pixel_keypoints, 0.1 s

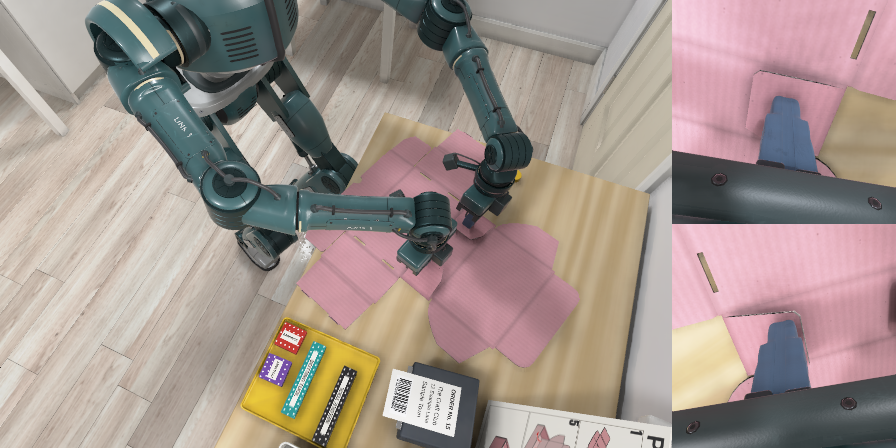R 173 68 889, 14 38 91, 68 -71 19, 0. L 278 -6 946, -7 55 83, 69 -57 44, 0. Base. Camera 865, -4 -47 -88

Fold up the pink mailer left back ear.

R570496505564540502572527505 L644426485628477488621488485 B500500500
